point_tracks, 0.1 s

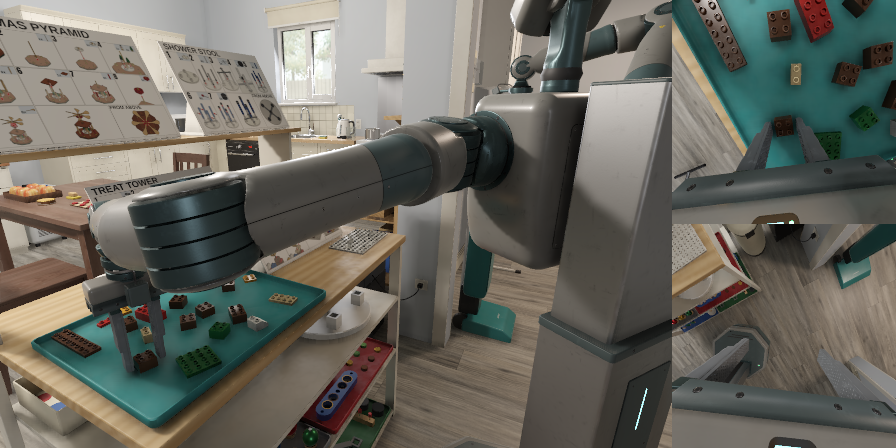R 582 -234 1243, 1 96 30, 91 -14 40, 128. L -350 242 690, 2 95 30, 71 -22 67, 44. Base. Camera 458, -1 -95 -30
0: (516.8, 114.0, 1.207)
1: (495.6, 153.3, 1.213)
2: (527.8, 150.6, 1.272)
10: (131.9, 296.4, 0.654)
11: (161.3, 347.5, 0.711)
12: (124.5, 363.5, 0.669)
base: (0.000, 0.000, 0.000)

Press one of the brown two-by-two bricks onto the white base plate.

0: (516.9, 114.0, 1.207)
1: (495.6, 153.3, 1.213)
2: (527.8, 150.6, 1.272)
10: (132.0, 297.4, 0.654)
11: (161.4, 348.4, 0.712)
12: (124.7, 364.4, 0.669)
